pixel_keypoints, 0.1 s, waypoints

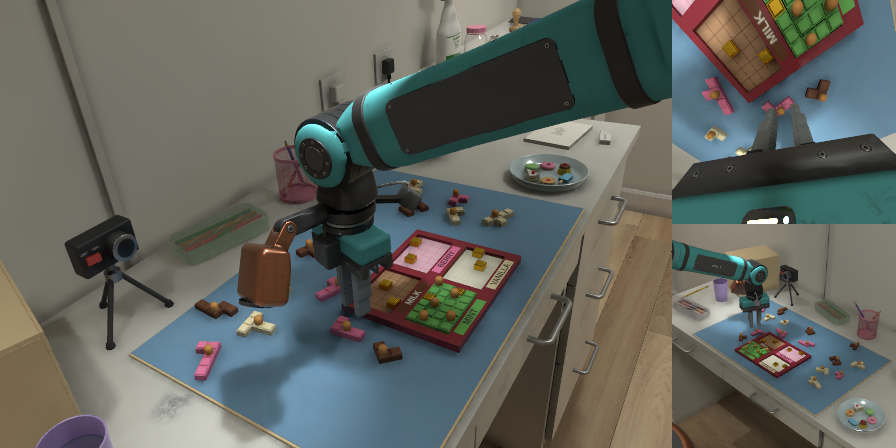R 26 102 745, 9 86 50, 56 37 -74, 20. Camera 527, -9 -86 -50

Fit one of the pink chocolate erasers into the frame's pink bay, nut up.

R499503505499608504516628505
